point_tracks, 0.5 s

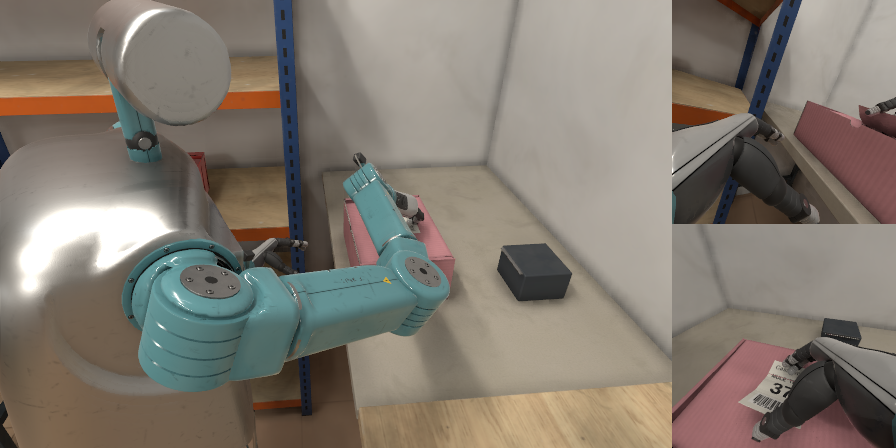R 131 -18 1031, -15 33 93, 99 5 14, 85, tips 15 -4 125, 21 98 126, 5 93 126. L -84 91 1067, 91 30 28, 2 64 -77, 96, tips 16 12 123, 21 -104 125, 4 -107 125. Base. Camera 664, 0 -85 -52
0: (405.5, 196.0, 0.919)
1: (368.7, 214.4, 1.023)
2: (411.5, 216.7, 1.038)
3: (0.015, -0.004, 0.125)
4: (0.021, 0.098, 0.126)
5: (0.005, 0.093, 0.126)
10: (253.7, 245.8, 1.034)
11: (299.8, 277.1, 1.023)
12: (301.6, 243.8, 1.112)
13: (0.016, 0.012, 0.123)
14: (0.021, -0.104, 0.125)
15: (0.004, -0.107, 0.125)
base: (0.000, 0.000, 0.000)

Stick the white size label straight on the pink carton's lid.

0: (383.1, 199.1, 0.918)
1: (346.1, 217.1, 1.022)
2: (393.8, 219.9, 1.038)
3: (0.015, -0.012, 0.123)
4: (0.021, 0.105, 0.124)
5: (0.004, 0.117, 0.123)
10: (254.0, 245.9, 1.034)
11: (300.0, 277.2, 1.023)
12: (301.8, 243.9, 1.112)
13: (0.015, 0.012, 0.123)
14: (0.021, -0.106, 0.124)
